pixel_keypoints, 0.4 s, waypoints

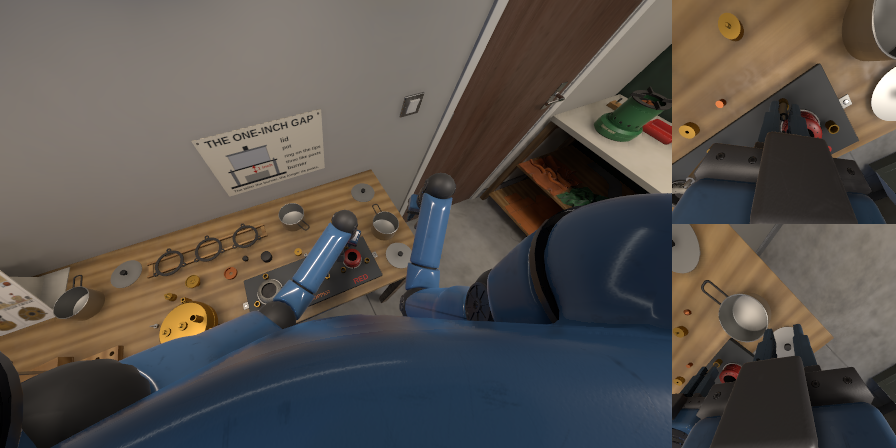R 287 -25 813, 4 33 94, 97 19 -11, 27. L 42 68 868, 7 32 94, 92 33 -18, 16. Base. Camera 859, 0 -49 -87

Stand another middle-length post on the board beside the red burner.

R589468499569486500585491499 L509510494516527493504520496 B500500500
